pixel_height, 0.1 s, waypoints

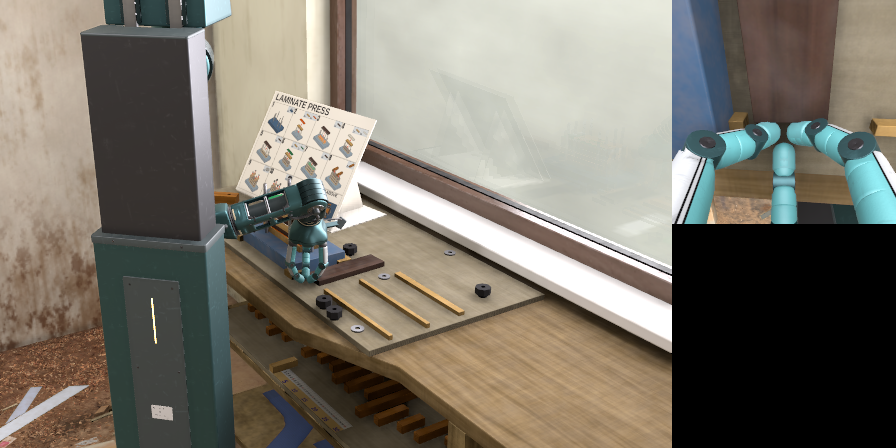R -75 892 1908, -6 100 3, 5 4 -100, 9, tips 0 -13 152, 10 6 153, -11 6 153. Base. Camera 926, 0 37 93, 100 0 0

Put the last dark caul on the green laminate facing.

R313273034500500500501t500500500i500500499m501500499
